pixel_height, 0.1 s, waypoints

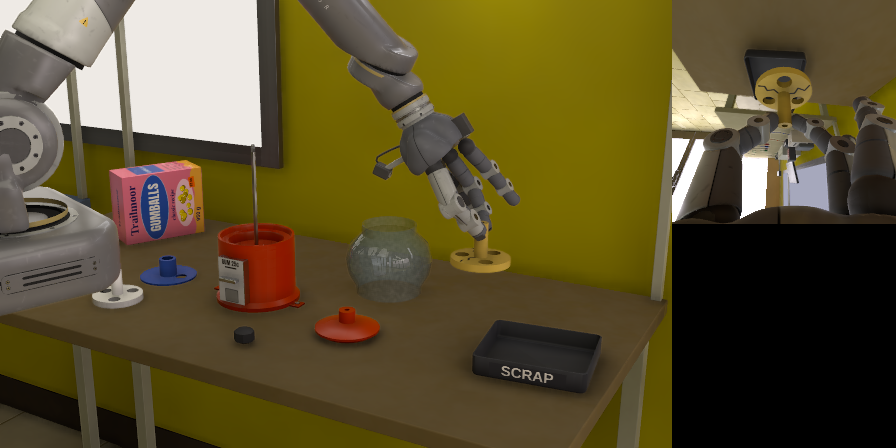R 207 385 1279, 51 84 -18, 39 -4 92, 13, tips 0 -18 175, 30 98 175, 0 18 177, -30 98 176. Camera 591, 0 29 96, 100 1 0

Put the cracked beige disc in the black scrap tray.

R523266148500508499487t500516493i500500500m500477489r500500500
